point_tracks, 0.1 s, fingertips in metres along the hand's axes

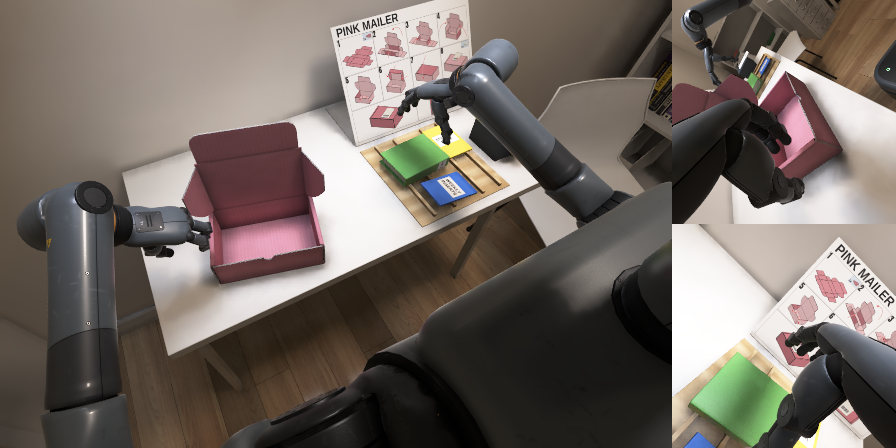R 208 -232 878, 0 59 81, -60 -64 47, 96, tips 17 -22 117, 30 115 118, 6 116 119, -19 116 115. L -282 43 696, -7 32 94, -94 29 -17, 44, tips 17 -17 124, 26 -78 125, 6 -77 125, -13 -40 67. Base. Camera 1501, 0 -59 -81
0: (434.1, 78.0, 0.781)
1: (441.6, 137.4, 0.850)
2: (406.3, 111.7, 0.905)
3 thumb: (0.017, -0.022, 0.117)
4 index: (0.030, 0.115, 0.118)
5 middle: (0.006, 0.116, 0.119)
6 ring: (-0.019, 0.116, 0.115)
10: (159.0, 225.9, 0.583)
11: (166.0, 251.3, 0.691)
12: (200.5, 240.9, 0.701)
13 thumb: (0.017, -0.017, 0.124)
14 index: (0.026, -0.078, 0.125)
15 middle: (0.006, -0.077, 0.125)
16 ring: (-0.013, -0.040, 0.067)
base: (0.000, 0.000, 0.000)

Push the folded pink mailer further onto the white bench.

0: (434.2, 78.0, 0.780)
1: (441.6, 137.4, 0.850)
2: (406.3, 111.7, 0.905)
3 thumb: (0.017, -0.023, 0.117)
5 middle: (0.006, 0.117, 0.119)
6 ring: (-0.019, 0.117, 0.115)
10: (182.6, 228.0, 0.608)
11: (184.8, 246.7, 0.719)
12: (218.3, 239.8, 0.728)
14 index: (0.026, -0.077, 0.124)
